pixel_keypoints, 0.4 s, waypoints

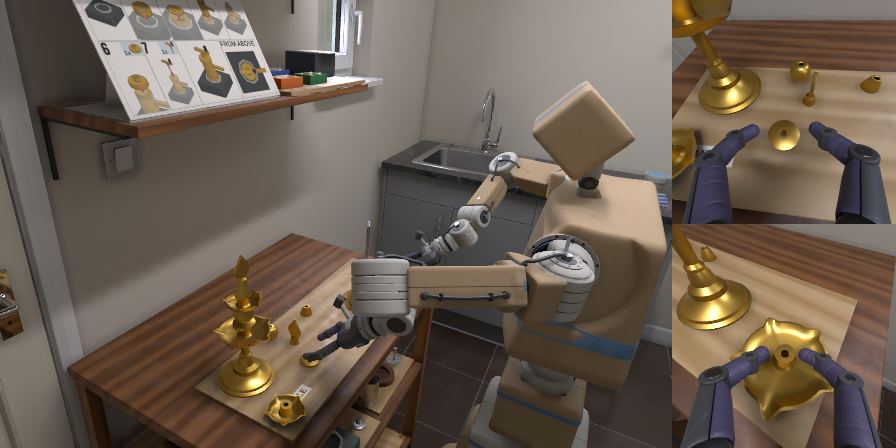R 192 154 1436, -81 53 25, 2 -40 92, 34, tips 0 -25 146, 0 25 146. L -47 282 1060, -75 41 52, 39 -35 85, 58, tips 0 37 146, 0 -37 147. Base. Camera 1550, 4 -91 -40

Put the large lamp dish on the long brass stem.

R593544501561579504559568498t500504500i500495500 L519657499485667497473694503t500500500i500500500 B500500500
